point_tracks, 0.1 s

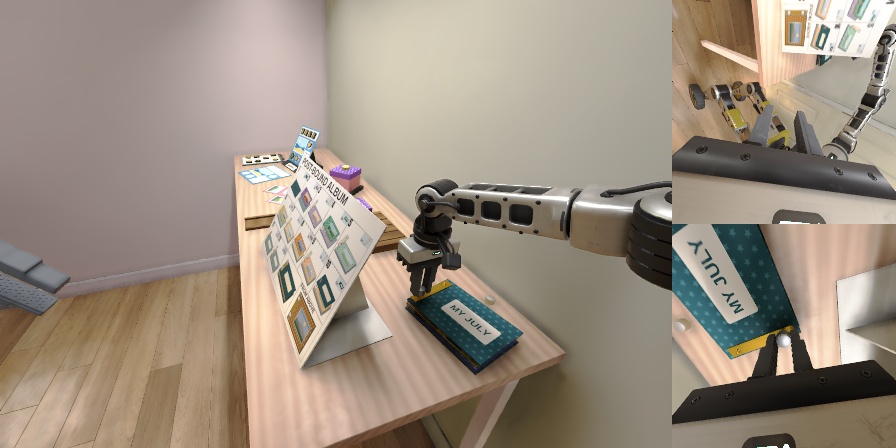R 182 136 600, 0 87 50, -94 17 -29, 19. L -308 71 295, 74 57 36, 68 -66 -33, 30. Base. Camera 1275, 0 -87 -49
0: (429.0, 239.5, 0.540)
1: (427.5, 284.5, 0.605)
2: (412.0, 288.7, 0.594)
10: (-105.3, 225.7, 0.252)
11: (51.3, 276.3, 0.287)
12: (35.5, 304.0, 0.304)
base: (0.000, 0.000, 0.000)

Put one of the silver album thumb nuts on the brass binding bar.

0: (428.3, 241.0, 0.543)
1: (423.2, 286.6, 0.605)
2: (415.3, 288.8, 0.599)
